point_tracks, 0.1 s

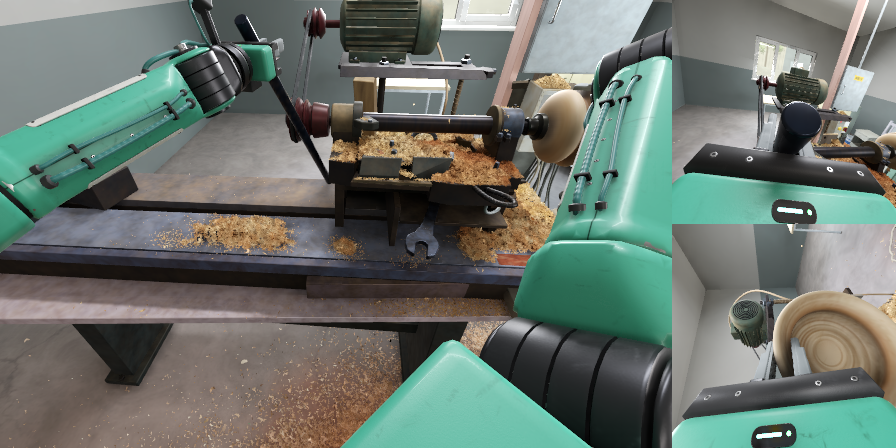R 583 -311 734, -53 -37 77, 24 80 55, 21. L -122 -331 571, 31 -65 69, 95 18 -26, 22. Camera 559, 0 -78 -63
0: (644.2, 95.5, 0.642)
1: (580.7, 83.9, 0.722)
2: (577.3, 101.8, 0.745)
10: (234.6, 64.0, 0.488)
11: (279.6, 45.3, 0.565)
12: (259.4, 44.6, 0.576)

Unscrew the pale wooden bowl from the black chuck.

0: (641.8, 118.4, 0.643)
1: (585.2, 94.3, 0.708)
2: (581.8, 102.4, 0.724)
10: (235.3, 63.5, 0.491)
11: (274.5, 46.4, 0.574)
12: (265.0, 46.1, 0.579)
